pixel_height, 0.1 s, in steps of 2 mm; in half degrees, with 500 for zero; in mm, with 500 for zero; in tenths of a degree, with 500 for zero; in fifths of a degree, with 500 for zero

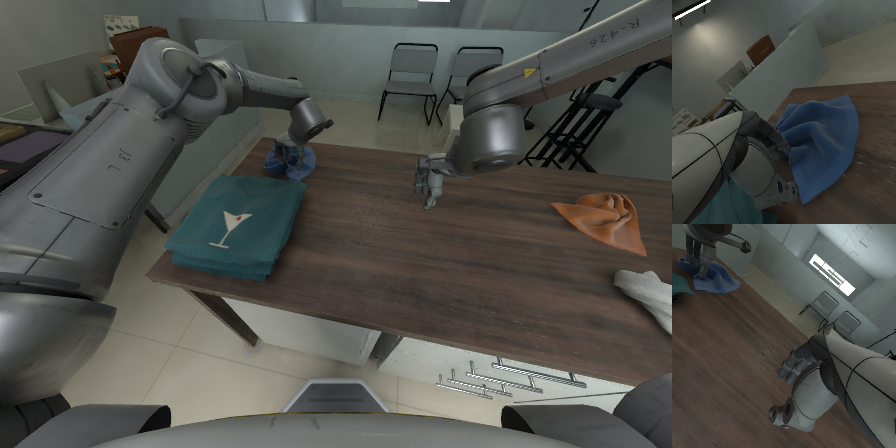R 218 375 417, 0 100 0, 5 0 100, 42, tips 14 22 134, 25 79 136, 7 80 136, -11 80 132. L -154 460 692, -6 100 6, 75 8 -66, 42, tips 14 -22 133, 26 -80 136, 6 -79 136, -11 -79 131. Base. Head 0 49. Camera 1378, 0 75 66, 100 0 0

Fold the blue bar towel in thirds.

R423196501500500500501t500500500m500500500r500500500 L292165451500499500500t500499500m500500500r500500500 B500500500 E500500
